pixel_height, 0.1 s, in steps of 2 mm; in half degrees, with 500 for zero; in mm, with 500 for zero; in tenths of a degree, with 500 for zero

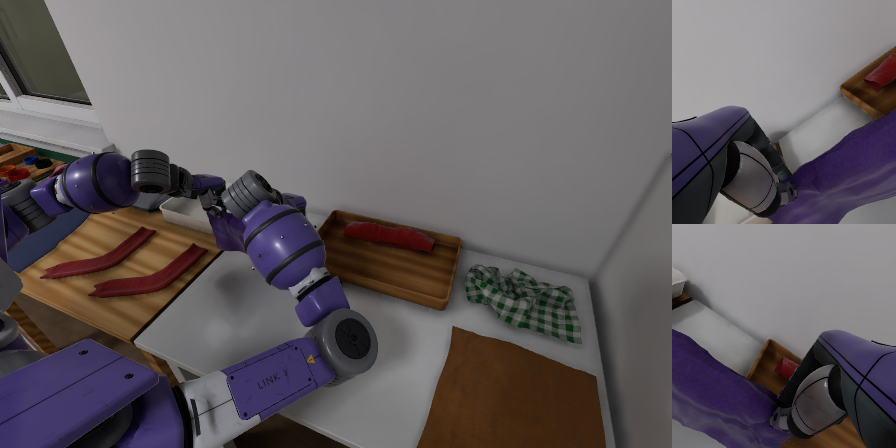R -121 506 628, 5 99 11, 41 -12 90, 0, tips 15 37 125, 17 50 125, 6 45 63, -10 43 56. L -304 505 711, 5 99 12, -40 13 -91, 0, tips 16 -40 123, 17 -55 124, 7 -45 63, -10 -43 56. Base. Camera 1468, -2 61 79, 100 3 0

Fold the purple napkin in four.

R292229481501500499501t503524490i505477489m500500500r500500500 L222210481502500499500t502485494i503516493m500500500r500500500 B500500500
